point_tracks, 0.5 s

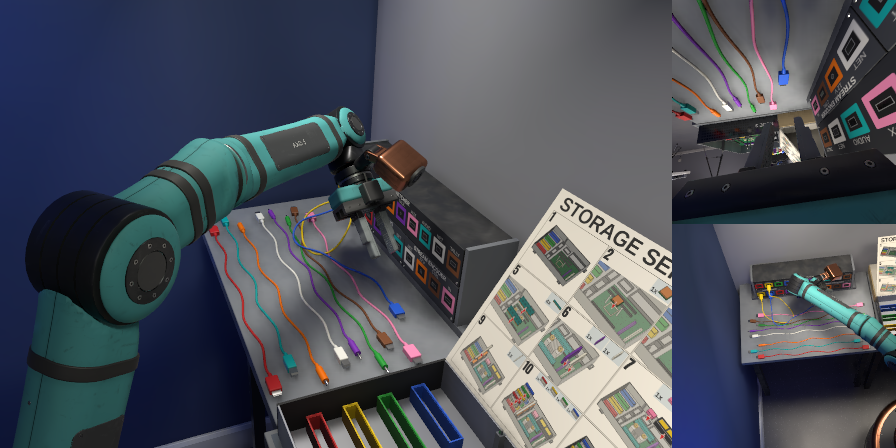R 82 43 1004, 36 92 -17, 85 -24 47, 29. Camera 641, 2 -88 -48
0: (356.9, 185.6, 1.024)
1: (370.4, 251.1, 0.992)
2: (392.8, 243.9, 1.015)

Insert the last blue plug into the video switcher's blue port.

0: (377.2, 226.3, 1.051)
1: (382.5, 292.2, 1.014)
2: (406.9, 286.8, 1.030)
